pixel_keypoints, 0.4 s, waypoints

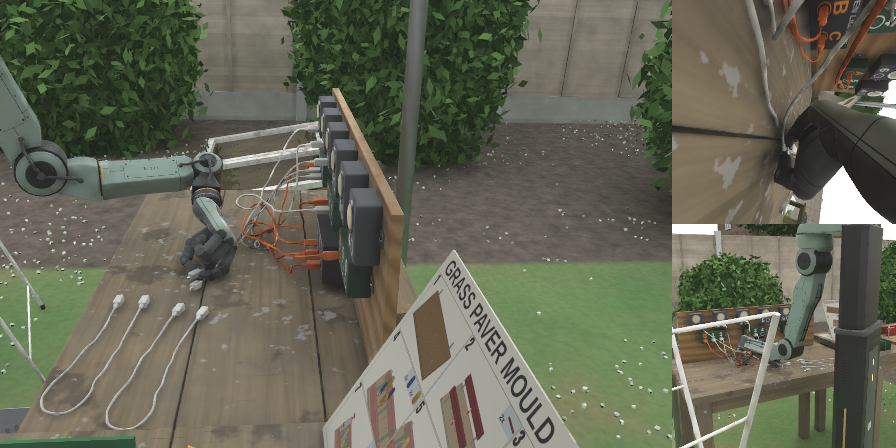R -296 107 1302, -47 81 -36, 83 26 -50, 0, tips 21 43 128, 24 71 131, 8 52 78, -13 50 70. Base. Camera 613, 3 -92 -38

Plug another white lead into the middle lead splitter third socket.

R388503497353570497360574497t505525485i505475484m500501498r500501498 B500500500
